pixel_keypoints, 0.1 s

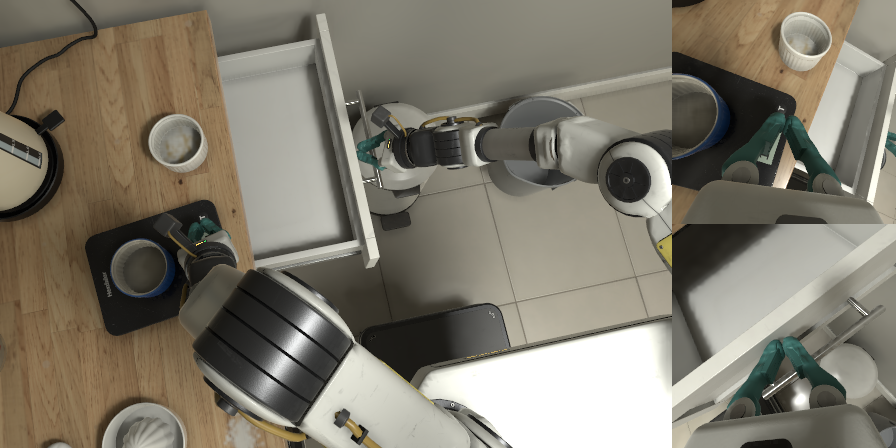R 52 -132 1041, -72 -3 70, 23 -96 19, 0. L -202 9 862, -31 -47 83, 90 -43 9, 0. Camera 1842, 0 -19 -98

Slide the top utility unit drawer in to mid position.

R572387499519400499521385499 L376572500
